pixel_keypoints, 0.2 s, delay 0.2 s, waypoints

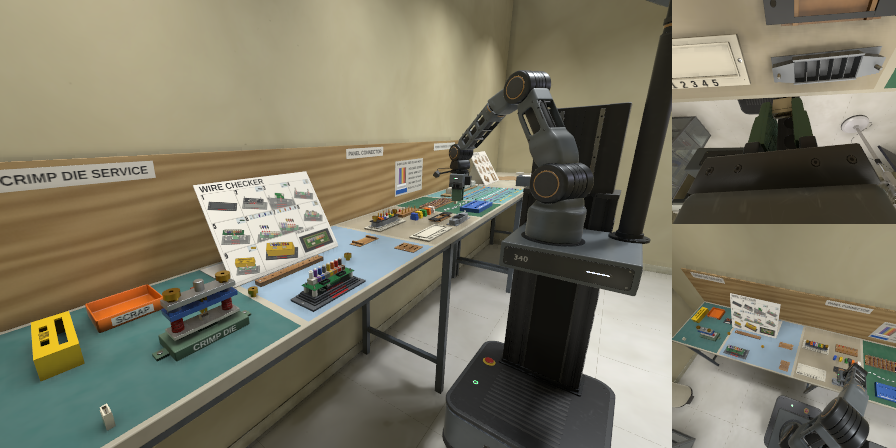R 517 -112 1295, 3 96 26, 57 -23 79, 21. Base. Camera 366, -3 -97 -26

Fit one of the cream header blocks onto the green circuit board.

R622417500618461504621458496 B619499490
